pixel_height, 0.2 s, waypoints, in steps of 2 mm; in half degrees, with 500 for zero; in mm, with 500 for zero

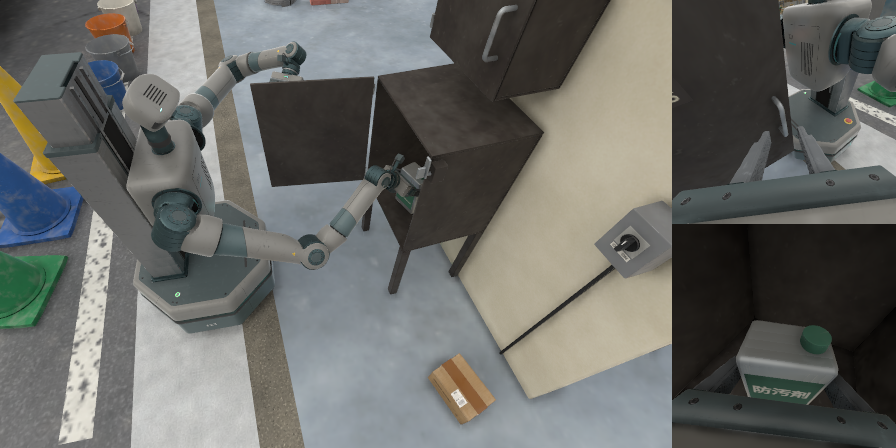R 325 1001 943, 69 58 44, 54 0 -84, 110. L -226 848 1163, -26 57 -78, -95 -1 31, 50. Camera 1522, 0 80 60, 100 -1 0

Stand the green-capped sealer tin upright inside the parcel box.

R421181257500500499490 L277115337
